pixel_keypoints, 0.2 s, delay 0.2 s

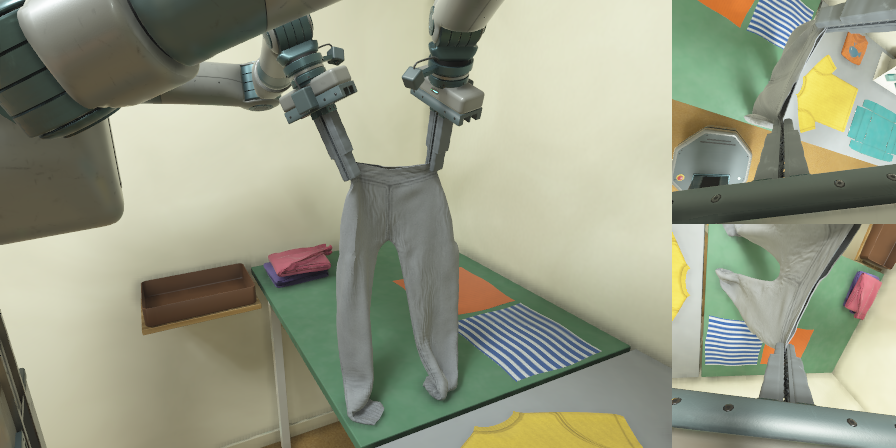R 185 -116 848, 2 72 69, -49 -60 63, 3. L 25 -91 791, 41 89 20, 73 -19 -65, 3. Base. Camera 1414, -3 -94 -33

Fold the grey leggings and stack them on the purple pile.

R586360593583438589578430584 L476363586507447594500450589 B500500500
